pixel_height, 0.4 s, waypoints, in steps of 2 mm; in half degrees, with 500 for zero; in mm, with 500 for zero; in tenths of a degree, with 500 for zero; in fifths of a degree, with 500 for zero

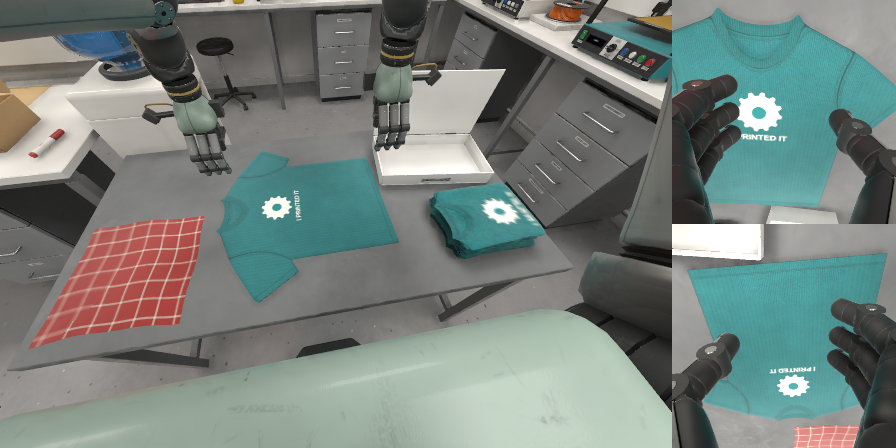R 111 315 487, 0 100 0, 17 0 -99, 72, tips 0 -46 145, 23 44 147, 0 44 147, -23 44 147. L -291 363 456, 0 100 0, -17 0 99, 73, tips 0 46 145, 23 -44 147, 0 -44 147, -23 -44 147. Base. Head -10 55. Camera 1318, 0 82 57, 100 0 0

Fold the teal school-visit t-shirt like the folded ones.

R362151441500500500501t500499500i500501500m500501500r500501500 L232169432t500500500i500500500m500500500r500500500 B500500500
